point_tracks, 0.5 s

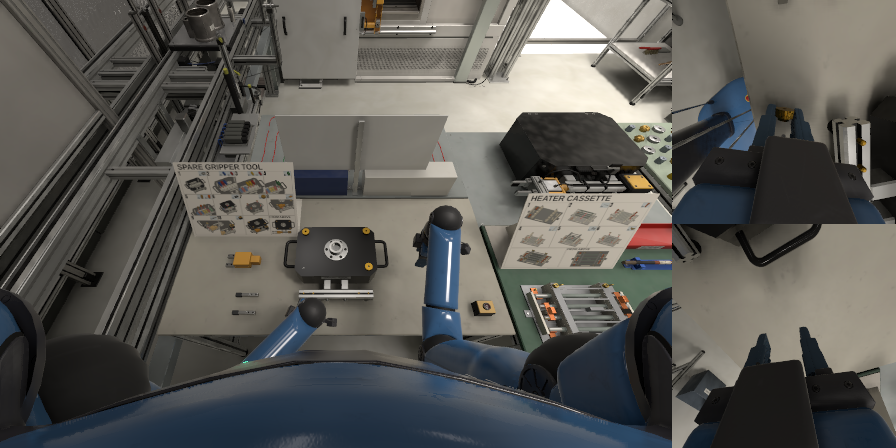R 278 108 838, 0 53 85, 25 -82 51, 44. L -135 317 848, -33 40 86, 34 -80 50, 25. Base. Head 0 58. Camera 906, 0 -53 -85
0: (431.5, 238.4, 0.736)
1: (419.0, 264.6, 0.821)
2: (420.6, 247.4, 0.854)
10: (302.1, 315.2, 0.745)
11: (297.1, 311.9, 0.859)
12: (291.5, 325.2, 0.837)
base: (0.000, 0.000, 0.000)
head: (-0.002, 1.012)

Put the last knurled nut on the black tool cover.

0: (431.5, 238.3, 0.736)
1: (419.0, 264.6, 0.822)
2: (420.6, 247.3, 0.854)
10: (302.1, 315.2, 0.745)
11: (298.0, 310.0, 0.863)
12: (290.7, 327.1, 0.834)
head: (0.000, 1.013)
